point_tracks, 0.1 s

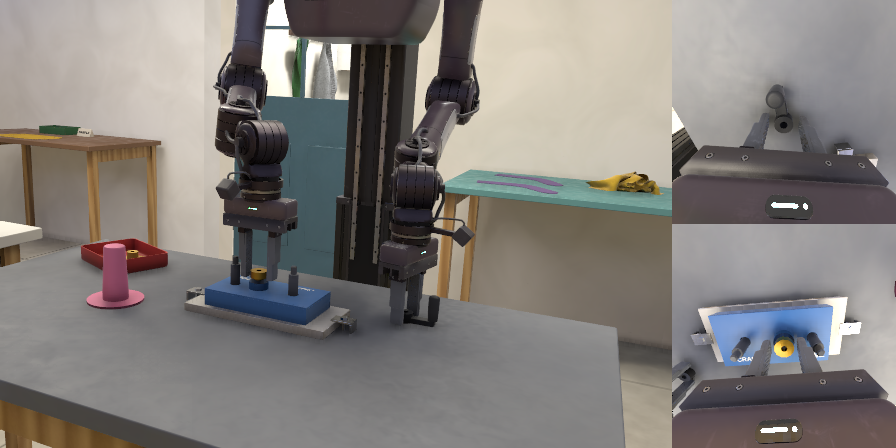R -125 76 997, -5 98 21, -92 -12 37, 37. L 113 145 1002, -5 98 21, -59 14 -79, 42. Base. Camera 362, 5 -98 -21
0: (259.9, 196.9, 0.972)
1: (273.5, 272.3, 0.986)
2: (243.0, 267.0, 1.007)
10: (409.6, 240.4, 0.976)
11: (394.3, 316.5, 0.977)
12: (413.4, 306.7, 1.026)
base: (0.000, 0.000, 0.000)

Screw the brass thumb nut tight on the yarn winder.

0: (259.8, 196.9, 0.971)
1: (275.8, 269.9, 0.999)
2: (240.8, 269.1, 0.994)
10: (409.9, 240.3, 0.977)
11: (394.7, 316.4, 0.977)
12: (413.7, 306.7, 1.027)
